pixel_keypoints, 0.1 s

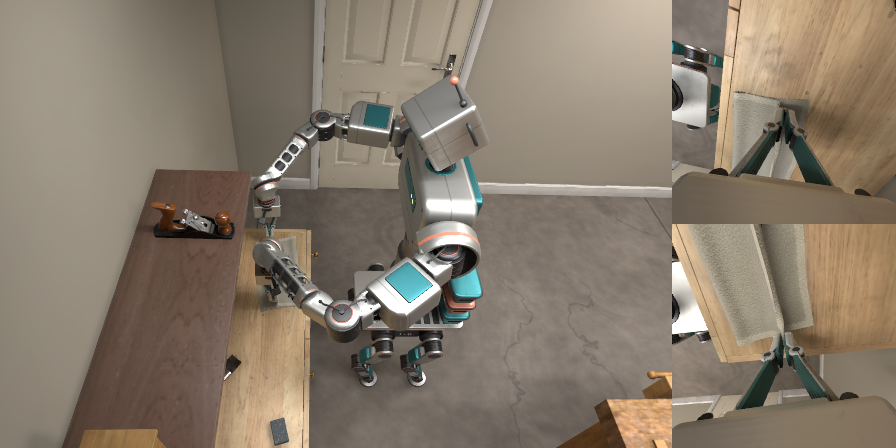R -266 31 1794, -5 64 76, -99 6 -11, 4. L -225 257 1603, -5 64 77, -99 6 -11, 5. Camera 1474, 6 -65 -76

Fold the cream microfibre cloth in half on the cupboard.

R430482503433512503430512503 L434581504433608504437608503
